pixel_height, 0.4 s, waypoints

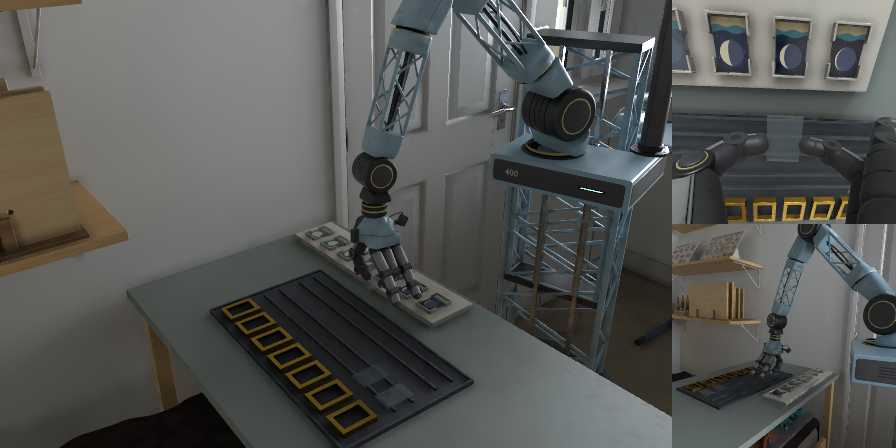R 66 799 1329, -1 100 -7, 58 -6 -81, 36, tips 0 -31 158, 30 118 163, 0 28 160, -30 116 164. Base. Camera 882, -1 43 90, 100 3 0

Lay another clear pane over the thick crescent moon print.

R385263075496499499497t500501500i500502499m500498500r500500500 B500500500
